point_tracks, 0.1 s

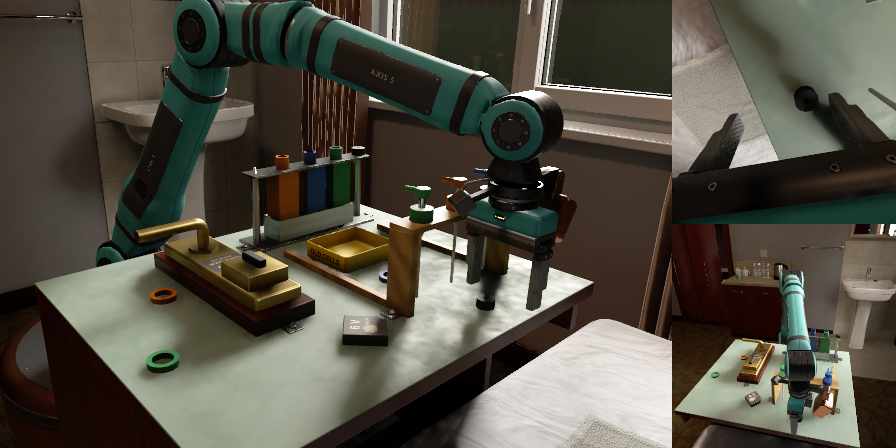R 232 88 810, -2 94 33, -61 -27 74, 91. Camera 386, 1 -95 -33
0: (511.6, 203.6, 0.771)
1: (536.0, 300.7, 0.769)
2: (470.3, 272.8, 0.851)

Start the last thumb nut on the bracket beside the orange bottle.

0: (511.3, 214.8, 0.776)
1: (535.6, 311.2, 0.774)
2: (469.9, 282.5, 0.856)
